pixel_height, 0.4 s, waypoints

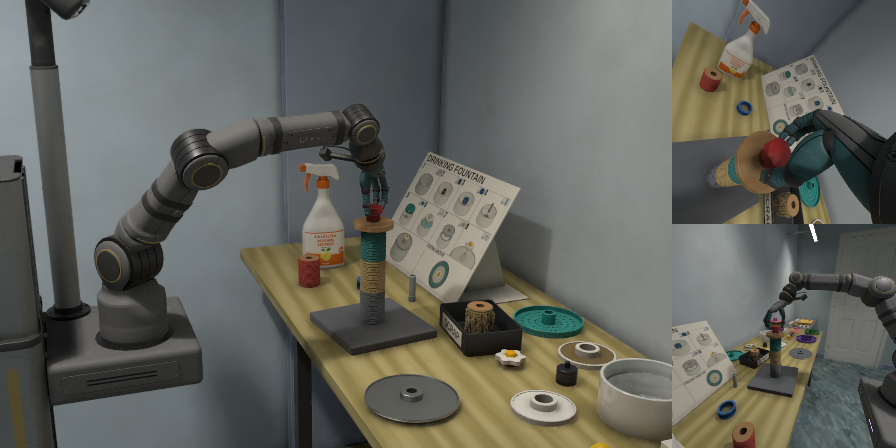R 77 445 1632, 0 100 -1, 41 1 91, 47, tips 13 9 105, 18 69 105, 3 69 105. Base. Camera 722, 0 28 96, 100 0 0

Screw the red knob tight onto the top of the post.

R373207275501439500499t500500500i500500500m500499500 B500500500
